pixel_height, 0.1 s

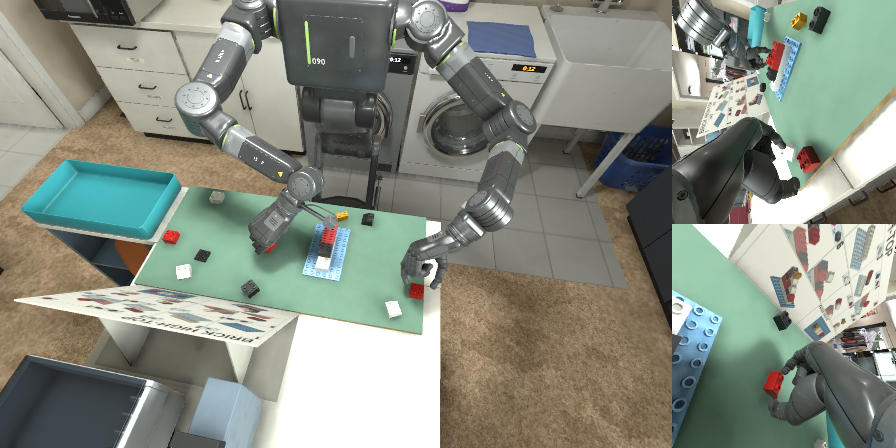R -191 747 473, -34 91 26, -60 1 -80, 27, tips 15 18 125, 15 76 126, 6 44 74, -10 40 66, -21 39 60. L 186 715 343, -11 81 -58, 98 0 -19, 30, tips 15 -16 124, 15 -78 125, 6 -43 74, -10 -41 66, -21 -39 60. Base. Camera 781, -1 81 58, 100 1 0

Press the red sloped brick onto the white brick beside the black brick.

R266243030500500500499t500500500i500500500m500500499r500500499l500500500 L419281066500500500499t500500500i500500500m500500500l500500500
